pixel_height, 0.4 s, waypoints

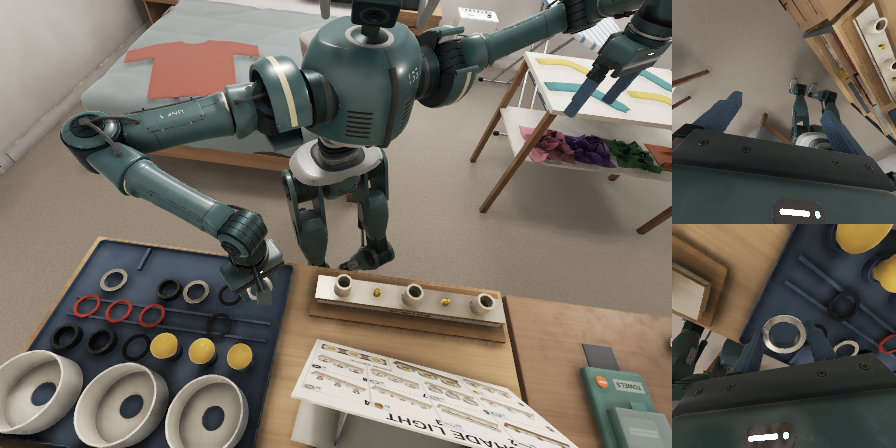R -122 646 289, 0 100 0, -78 0 -62, 55. L 531 335 562, 0 100 0, -89 0 -46, 110. Base. Camera 736, 5 81 58, 100 -7 0

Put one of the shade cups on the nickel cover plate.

R295279129500500500491 L591102401
